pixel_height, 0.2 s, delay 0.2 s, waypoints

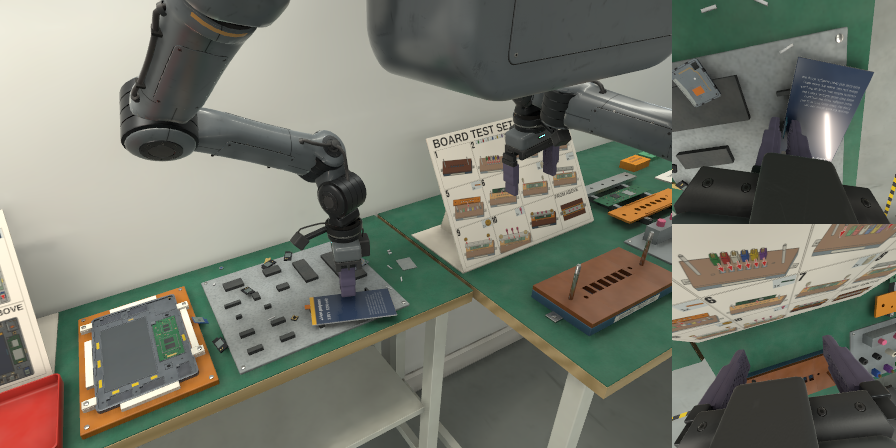R 393 413 881, 18 98 10, 89 -20 42, 94. L -8 561 727, 0 100 0, 12 0 -99, 13. Base. Camera 587, -3 49 87, 100 6 0

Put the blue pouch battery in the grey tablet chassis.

R530177175500501500500 L347286026500500500487 B501500500
